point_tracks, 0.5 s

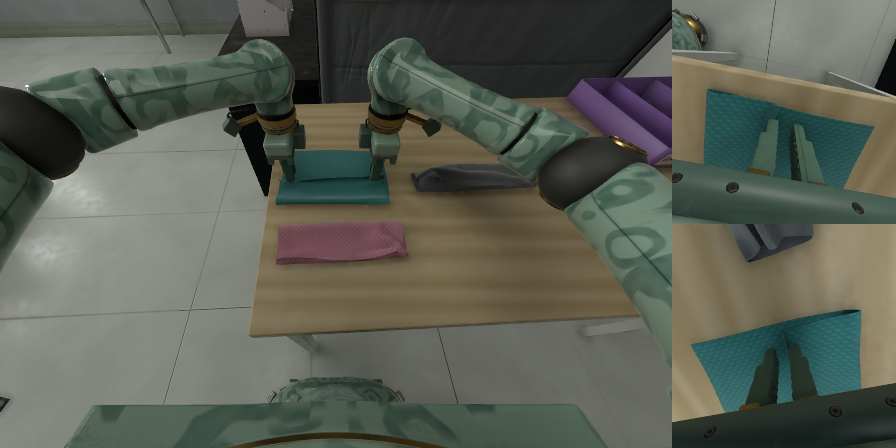R 89 -120 528, -2 54 84, 0 84 -54, 14. L -106 -120 530, 0 54 84, -1 -84 54, 14. Base. Head 0 57. Camera 400, 0 -54 -84
0: (383.7, 124.1, 0.427)
1: (372.8, 166.0, 0.537)
2: (374.1, 176.4, 0.519)
10: (278.5, 124.7, 0.429)
11: (290.0, 166.0, 0.539)
12: (288.5, 176.7, 0.520)
base: (0.000, 0.000, 0.000)
head: (-0.002, 0.999)

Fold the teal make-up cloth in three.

0: (381.4, 99.9, 0.444)
1: (371.1, 143.7, 0.558)
2: (372.7, 156.4, 0.532)
10: (280.1, 99.7, 0.445)
11: (291.1, 143.4, 0.558)
12: (289.3, 156.0, 0.534)
head: (-0.005, 0.998)
